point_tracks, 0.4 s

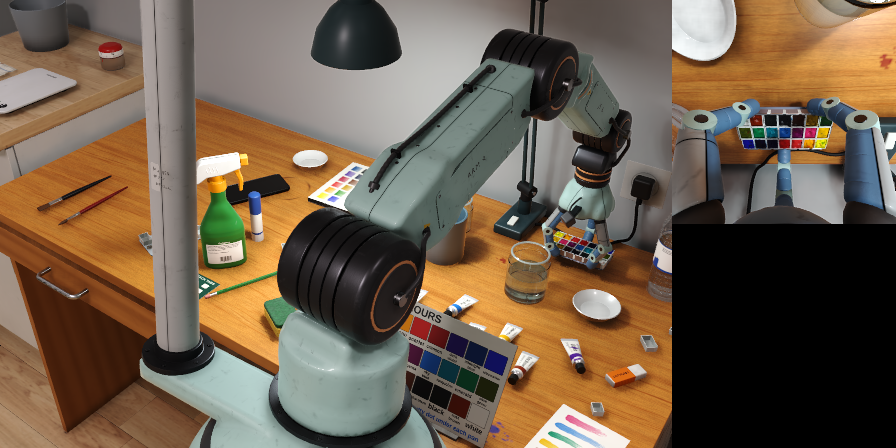R 444 49 1407, 1 83 55, -39 -50 77, 68, tips 0 -39 145, 33 19 146, -42 24 146. Base. Camera 1615, -1 -83 -56
0: (587.6, 193.6, 1.341)
1: (592.2, 262.4, 1.373)
2: (561.7, 237.1, 1.441)
3: (0.000, -0.039, 0.145)
4: (0.033, 0.019, 0.146)
5: (-0.042, 0.024, 0.146)
base: (0.000, 0.000, 0.000)

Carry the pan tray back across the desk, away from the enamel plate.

0: (586.7, 199.2, 1.346)
1: (588.5, 265.1, 1.385)
2: (563.3, 243.7, 1.441)
3: (-0.001, -0.037, 0.145)
4: (0.025, 0.021, 0.145)
5: (-0.026, 0.016, 0.143)
